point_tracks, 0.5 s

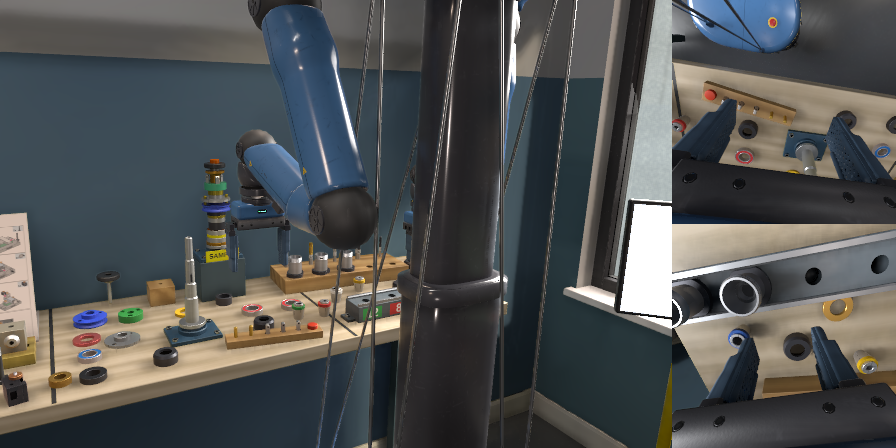R 234 85 1472, -2 97 24, -87 10 -48, 56. L -155 75 1063, -2 97 24, -89 9 -45, 94. Base. Camera 548, 2 -97 -24
0: (421.9, 211.4, 1.443)
1: (430.3, 252.0, 1.490)
2: (408.5, 255.5, 1.454)
10: (256.8, 201.6, 1.035)
11: (229.9, 263.9, 1.038)
12: (284.2, 257.0, 1.089)
base: (0.000, 0.000, 0.000)

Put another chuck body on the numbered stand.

0: (382.6, 205.8, 1.495)
1: (393.2, 246.2, 1.532)
2: (368.0, 247.3, 1.515)
10: (256.6, 201.6, 1.035)
11: (229.8, 263.9, 1.038)
12: (284.1, 257.0, 1.089)
